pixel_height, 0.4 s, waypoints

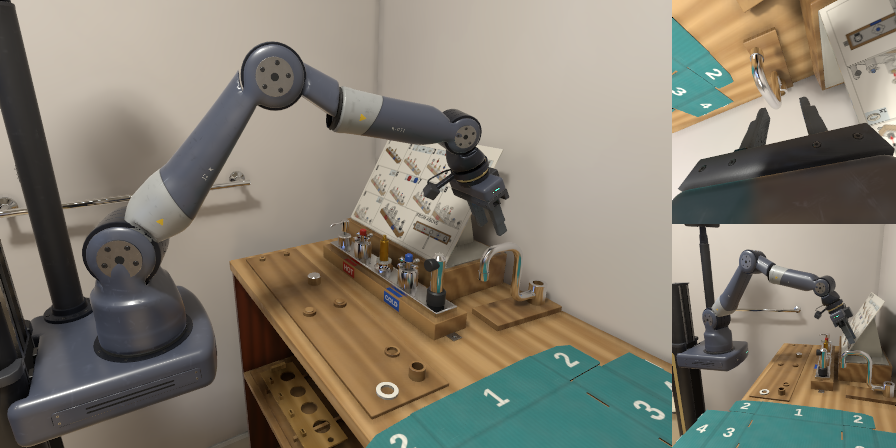R 317 291 809, 45 87 20, -38 -2 93, 46. Base. Camera 510, 0 34 94, 100 1 0

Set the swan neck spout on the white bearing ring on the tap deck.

R510229208499497497500 B500500500
